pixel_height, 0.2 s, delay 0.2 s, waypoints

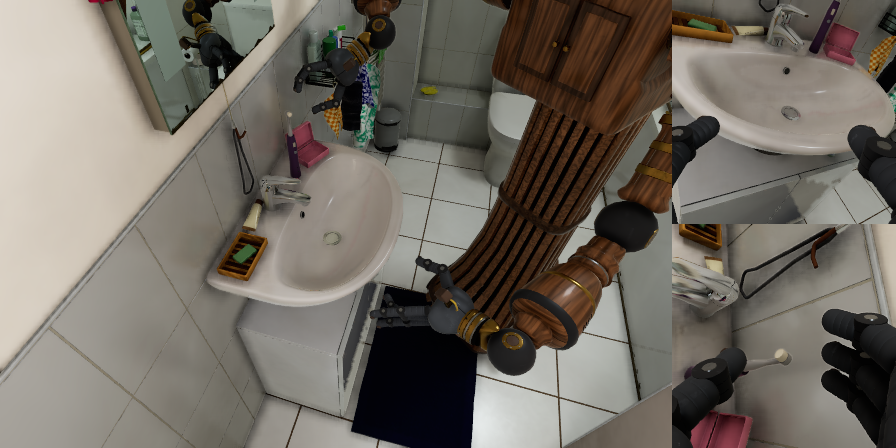R -84 549 904, -77 48 -41, -60 -77 23, 50, tips 0 -34 145, 23 33 146, 0 33 146, -23 33 146. L 126 704 455, -65 19 74, 68 -27 68, 85, tips 0 53 145, 23 -99 132, 0 -51 147, -23 -99 132. Camera 818, -2 75 66, 100 3 0

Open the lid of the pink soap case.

R309094253495523493499t500500500i500500500m500501500r500501500 L402275114505501499502t500500500i500495496m500500500r500495496
